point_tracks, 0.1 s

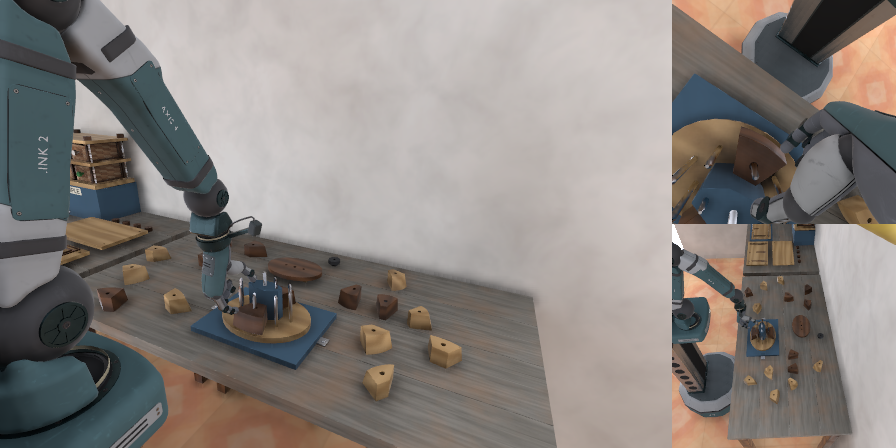R -202 150 751, 34 50 80, -44 84 -33, 40, tips 15 9 124, 16 84 126, 6 44 74. Base. Camera 514, 3 -94 -34
0: (206.1, 271.1, 0.655)
1: (248.6, 280.2, 0.761)
2: (234.1, 305.1, 0.741)
3: (0.015, 0.009, 0.124)
4: (0.016, 0.084, 0.126)
5: (0.006, 0.044, 0.074)
base: (0.000, 0.000, 0.000)

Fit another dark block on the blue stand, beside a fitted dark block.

0: (212.4, 252.5, 0.664)
1: (249.7, 275.6, 0.762)
2: (232.7, 298.1, 0.732)
4: (0.016, 0.083, 0.126)
